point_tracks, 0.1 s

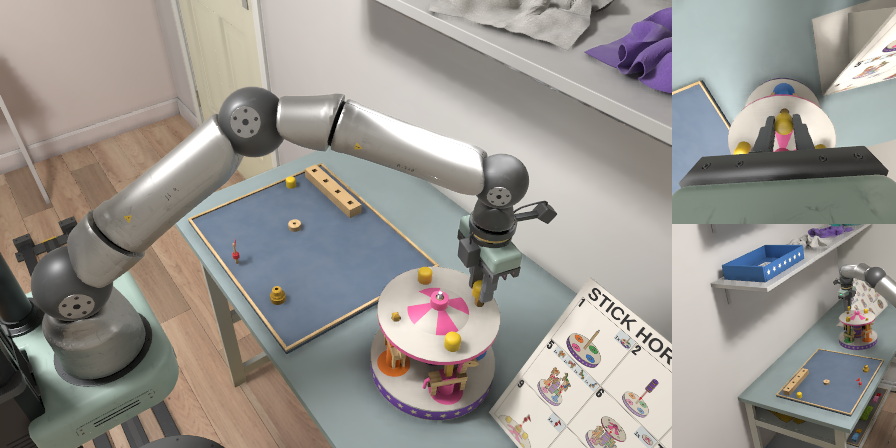R 242 106 965, 4 75 66, 33 62 -72, 24. Camera 1708, -3 -75 -67
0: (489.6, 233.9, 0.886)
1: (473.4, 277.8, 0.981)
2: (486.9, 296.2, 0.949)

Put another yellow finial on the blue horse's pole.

0: (490.0, 235.6, 0.887)
1: (476.7, 283.6, 0.975)
2: (483.2, 292.6, 0.959)
